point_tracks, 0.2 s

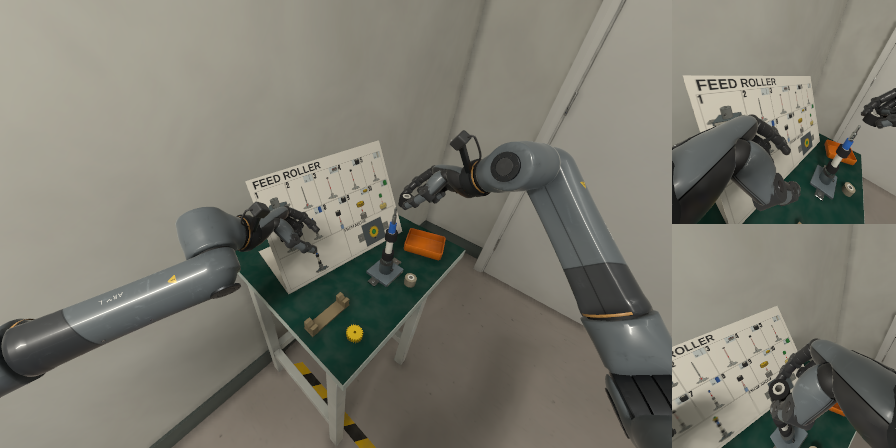R 161 -55 585, -68 50 53, 25 -52 82, 13, tips 16 25 123, 25 65 125, 6 44 63, -13 42 57. L -54 31 574, 75 47 46, 8 63 -77, 24, tips 16 -18 123, 26 -74 125, 6 -44 75, -13 -40 66. Base. Head 7 39. Camera 573, 0 -78 -63
0: (458.3, 164.1, 0.521)
1: (407.7, 201.3, 0.571)
2: (408.1, 194.7, 0.598)
3: (0.016, 0.025, 0.123)
4: (0.025, 0.065, 0.125)
5: (0.006, 0.044, 0.063)
6: (-0.013, 0.042, 0.057)
10: (261.3, 210.1, 0.518)
11: (310.1, 244.5, 0.557)
12: (309.9, 230.9, 0.591)
13: (0.016, -0.018, 0.123)
14: (0.026, -0.074, 0.125)
15: (0.006, -0.044, 0.075)
16: (-0.013, -0.040, 0.066)
base: (0.000, 0.000, 0.000)
head: (0.129, 0.681)

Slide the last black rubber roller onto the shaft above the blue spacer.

0: (450.0, 164.5, 0.525)
1: (401.0, 200.7, 0.580)
2: (401.4, 196.7, 0.597)
3: (0.018, 0.037, 0.121)
4: (0.024, 0.053, 0.121)
6: (-0.013, 0.042, 0.056)
10: (261.3, 210.1, 0.518)
11: (310.0, 244.5, 0.557)
12: (309.9, 230.8, 0.591)
16: (-0.013, -0.040, 0.067)
